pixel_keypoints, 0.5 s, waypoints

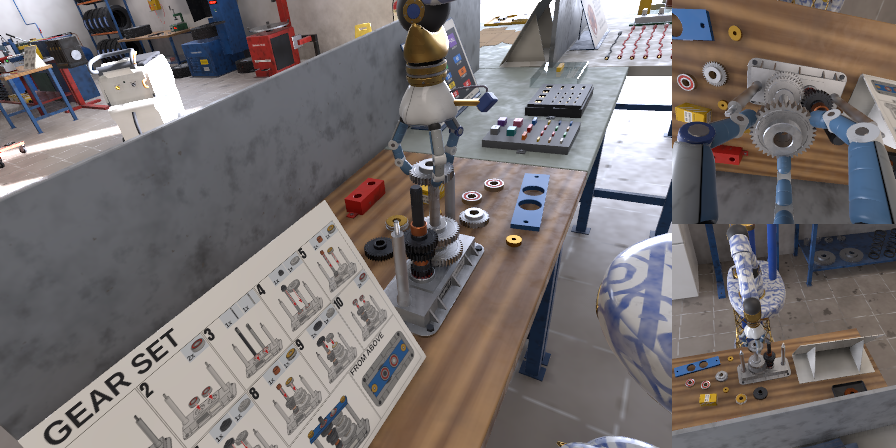R 163 -97 702, 16 82 55, -82 42 -39, 64, tips 0 -42 146, 34 20 146, -33 19 146. Base. Camera 555, -17 -83 -54

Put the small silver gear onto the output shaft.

R593352534609437526581459535t500522494i473484489m527484488
